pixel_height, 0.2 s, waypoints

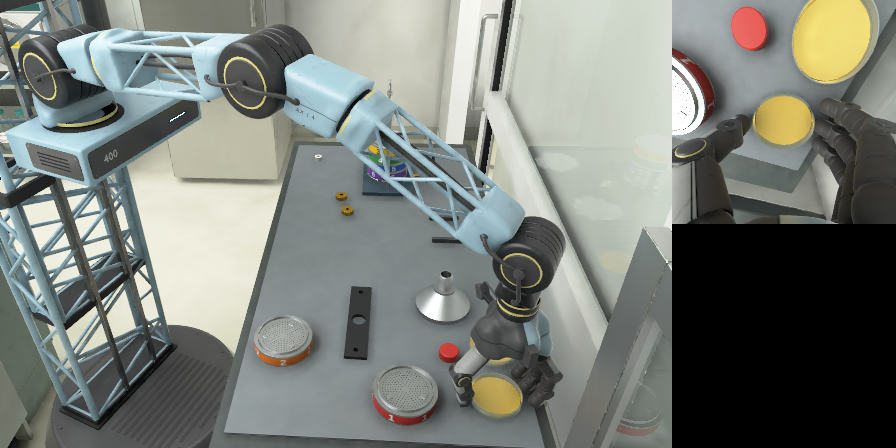R 256 757 613, -1 100 0, 97 1 24, 85, tips 0 -57 176, 30 54 178, 0 52 178, -30 53 178. Base. Camera 787, -1 57 82, 100 1 0

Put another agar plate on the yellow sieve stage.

R496387031500499500480t500509500i500488500m500496500r500489500 B500500500
